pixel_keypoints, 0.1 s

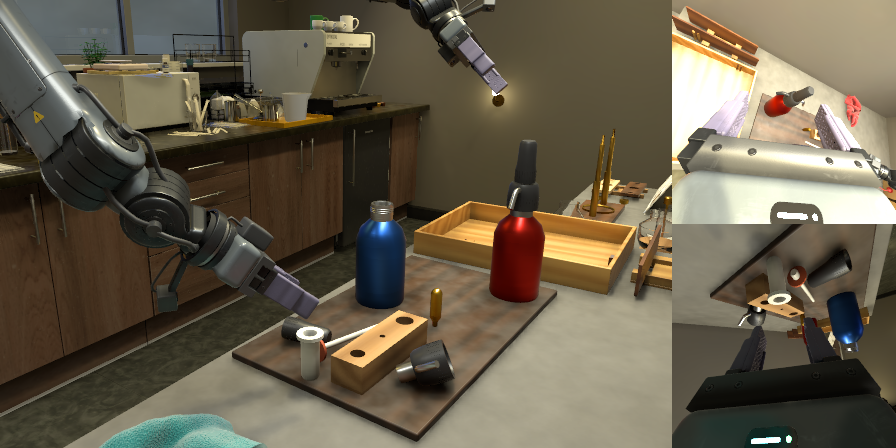R -52 90 723, 69 52 51, -43 -27 86, 54. L 296 -281 1082, 49 78 -39, -48 -13 -87, 94. Base. Camera 432, 0 -96 -29

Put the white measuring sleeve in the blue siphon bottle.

R394556513477640512456607511 L618217500
